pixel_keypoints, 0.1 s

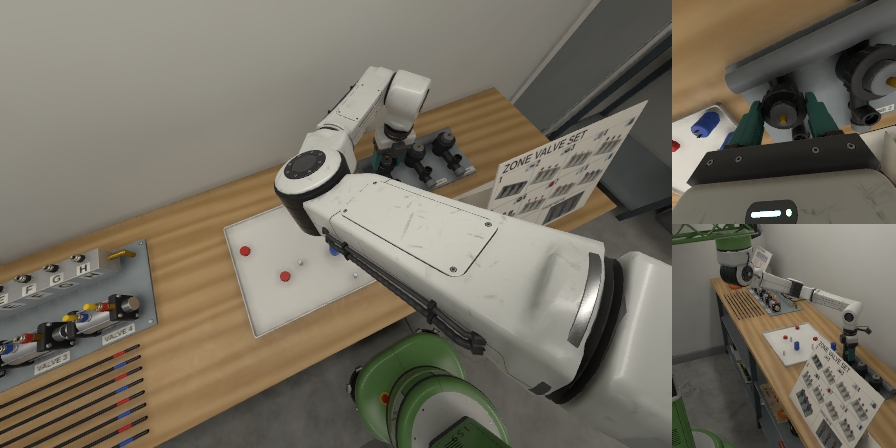R 152 -186 678, 0 38 93, 98 -20 8, 58. Base. Head -28 68. Camera 629, 0 -37 -93

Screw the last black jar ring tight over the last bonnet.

R558362500534405507563409494 B500500500 E500499
